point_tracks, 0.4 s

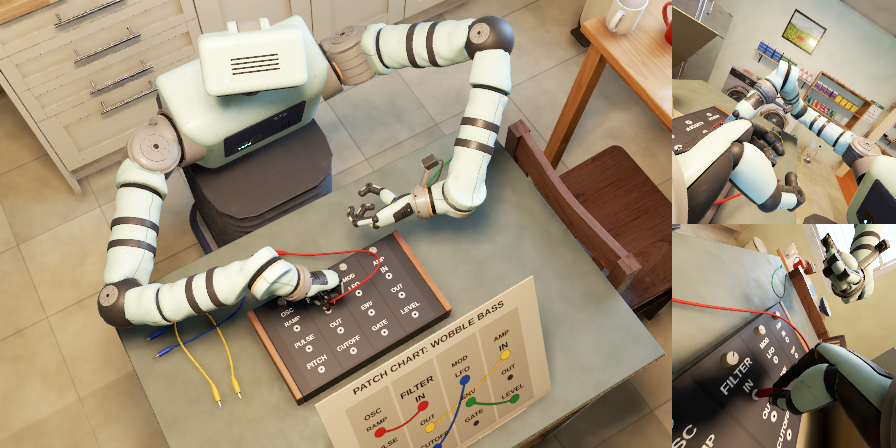R -13 150 1409, 15 65 74, 89 -42 19, 0, tips 11 31 105, 14 46 106, 5 37 57. L 33 -45 1399, -83 -34 44, 51 -79 34, 14, tips 14 -21 91, 14 -59 92, 5 -37 63. Base. Camera 1414, -2 -45 -89
0: (317.6, 263.2, 1.320)
1: (323.4, 304.1, 1.407)
2: (332.8, 299.5, 1.411)
3: (0.011, 0.031, 0.105)
4: (0.014, 0.046, 0.106)
5: (0.005, 0.037, 0.057)
10: (407.8, 220.6, 1.346)
11: (356.8, 192.0, 1.405)
12: (347.8, 206.3, 1.393)
13: (0.014, -0.021, 0.091)
14: (0.014, -0.059, 0.092)
15: (0.005, -0.037, 0.063)
base: (0.000, 0.000, 0.000)

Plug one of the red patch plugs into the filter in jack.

0: (318.1, 265.8, 1.326)
1: (323.6, 306.3, 1.414)
2: (332.9, 301.7, 1.417)
3: (0.014, 0.040, 0.103)
4: (0.015, 0.037, 0.103)
5: (0.005, 0.038, 0.055)
10: (407.9, 221.2, 1.345)
11: (356.9, 192.6, 1.405)
12: (347.9, 206.8, 1.393)
14: (0.014, -0.058, 0.092)
